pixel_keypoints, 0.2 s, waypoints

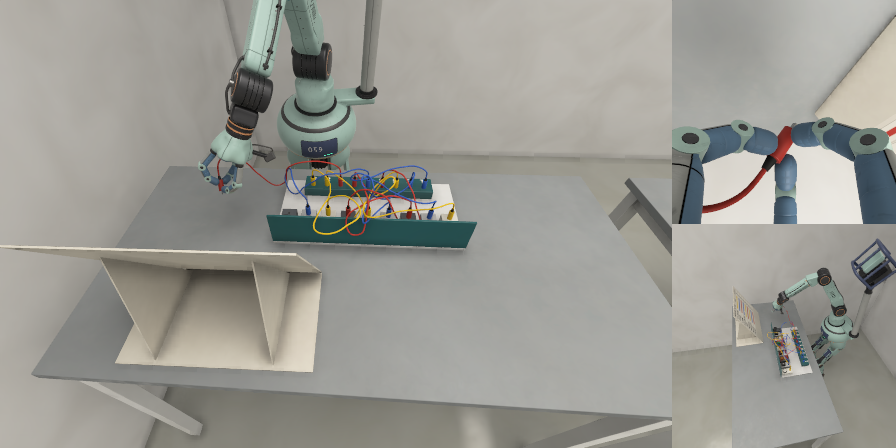R -291 -98 805, -44 74 50, -20 47 -86, 14, tips 0 -14 132, 14 7 140, -12 8 132. Base. Camera 688, -2 -67 -74

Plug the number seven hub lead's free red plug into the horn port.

R405376498394436493391441509t500505497i499499500m505493495 B500500500
